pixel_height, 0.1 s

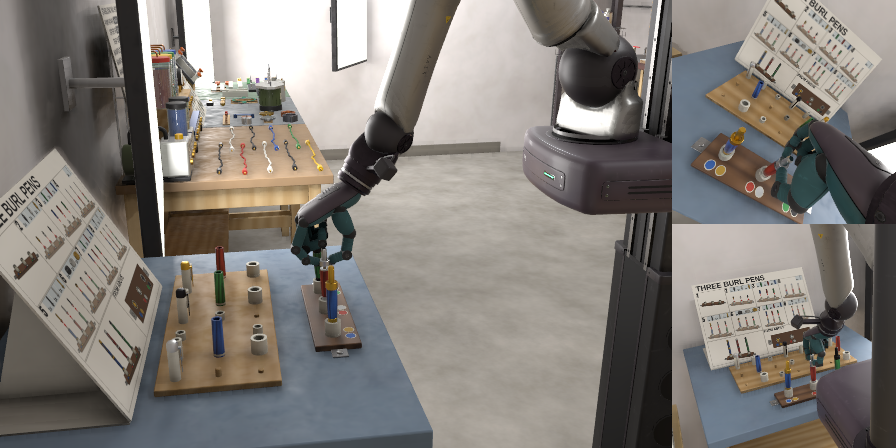R -28 425 1046, 1 100 -7, -99 0 -14, 6, tips 18 30 107, 19 58 109, 7 45 64, -10 42 57, -22 41 52. Base. Camera 514, 0 32 95, 100 1 0

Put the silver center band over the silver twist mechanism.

R322269083500500500494t500502498i501495497m500500500r500500500l501499501 B500500500
